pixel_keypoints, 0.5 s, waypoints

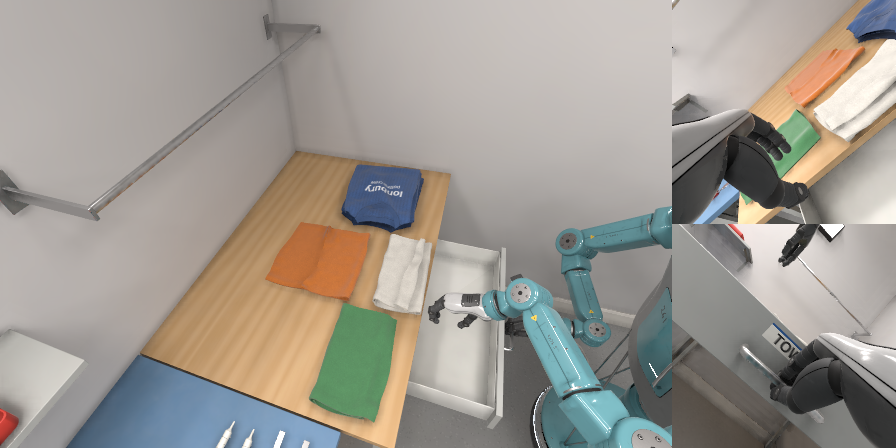R 550 341 1110, -59 41 70, -74 -61 -27, 0, tips 16 44 123, 21 51 125, 5 48 123. L 286 242 881, -7 68 73, 94 29 -18, 44, tips 15 -17 124, 21 -76 125, 4 -76 125. Base. Camera 1730, -6 -72 -69

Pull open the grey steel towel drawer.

R717648494681662495676657495t505529484i498473485m500494496 L627604500623647501601636499t500500500i500500500m500500500 B500500500
